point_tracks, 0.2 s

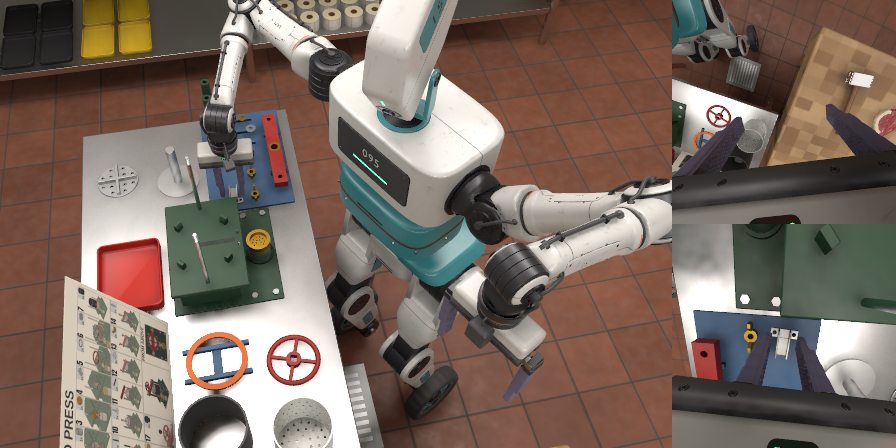R -266 -88 1723, -1 57 82, -99 10 -8, 38. L 219 209 1042, -1 57 82, 64 63 -43, 128. Base. Camera 1409, 1 -57 -82
0: (225.5, 158.4, 1.625)
1: (242.5, 187.8, 1.725)
2: (219.9, 189.9, 1.721)
10: (492.3, 323.1, 0.944)
11: (512.6, 393.5, 1.010)
12: (442.4, 324.9, 1.074)
base: (0.000, 0.000, 0.000)

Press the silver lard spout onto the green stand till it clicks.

0: (226.3, 162.6, 1.638)
1: (243.1, 191.6, 1.739)
2: (220.6, 193.7, 1.734)
